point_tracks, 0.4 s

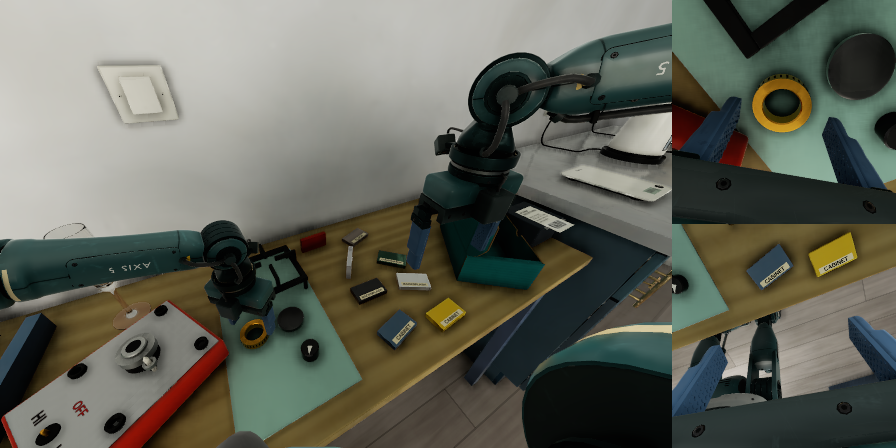R 169 39 353, 0 82 57, 94 -19 27, 110. L -174 203 486, 0 82 57, 96 15 -22, 75. Base. Camera 492, 0 -82 -57
0: (474.4, 173.4, 0.285)
1: (410.4, 258.7, 0.335)
2: (481.0, 239.8, 0.371)
10: (236.8, 282.1, 0.417)
11: (271.5, 327.1, 0.475)
12: (231.0, 315.9, 0.496)
base: (0.000, 0.000, 0.000)

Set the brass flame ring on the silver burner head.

10: (239.4, 292.7, 0.434)
11: (272.5, 335.3, 0.492)
12: (233.2, 324.3, 0.513)
